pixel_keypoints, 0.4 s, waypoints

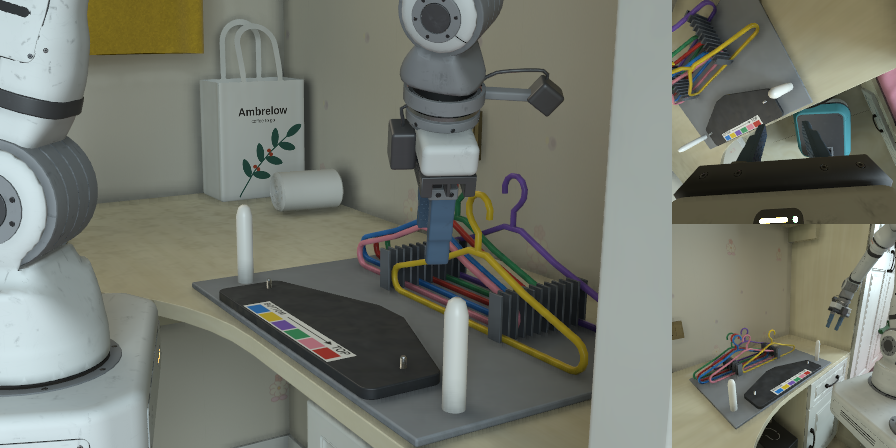R 91 8 850, -1 83 55, 5 55 -83, 50. Base. Camera 413, 0 -97 -22

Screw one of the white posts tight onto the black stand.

R625375625613537576630564571 B500500500
